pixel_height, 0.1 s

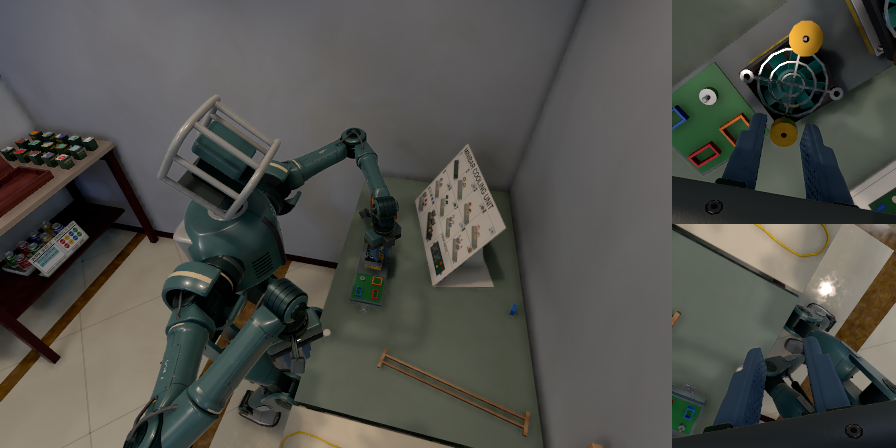R -101 737 360, 0 100 0, -89 -1 -45, 31. L 128 907 793, 0 100 0, 87 0 49, 28. Base. Camera 1011, -2 69 72, 100 2 0

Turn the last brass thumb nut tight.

R296355274 L380254103500445500500
